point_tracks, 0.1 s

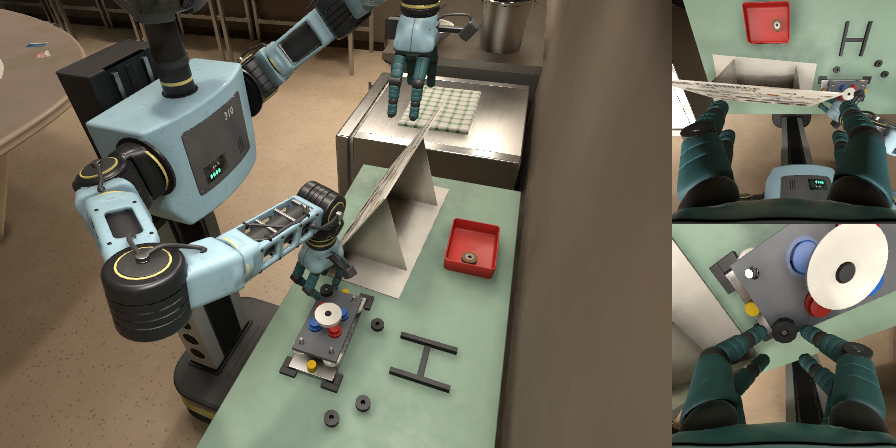R -31 121 869, -2 69 72, -74 48 -47, 34, tips 18 -25 131, 19 25 131, -19 25 131, -19 -25 131. L 135 -228 739, 4 74 67, -37 63 -68, 112, tips 19 66 131, 19 -66 131, -19 -66 131, -19 66 131. Base. Camera 729, -5 -74 -67
0: (319.5, 243.3, 0.782)
1: (329.5, 274.3, 0.882)
2: (309.9, 288.4, 0.857)
3: (0.018, -0.025, 0.131)
4: (0.019, 0.025, 0.131)
5: (-0.019, 0.025, 0.131)
6: (-0.019, -0.025, 0.131)
10: (417.6, 20.5, 0.659)
11: (402.0, 110.0, 0.694)
12: (420.4, 78.3, 0.783)
13: (0.019, 0.066, 0.131)
14: (0.019, -0.066, 0.131)
15: (-0.019, -0.066, 0.131)
16: (-0.019, 0.066, 0.131)
base: (0.000, 0.000, 0.000)

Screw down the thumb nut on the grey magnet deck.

0: (319.5, 243.6, 0.782)
1: (329.3, 274.6, 0.882)
2: (309.8, 288.7, 0.856)
3: (0.019, -0.026, 0.131)
10: (417.7, 20.5, 0.659)
11: (402.0, 110.0, 0.694)
12: (420.4, 78.3, 0.783)
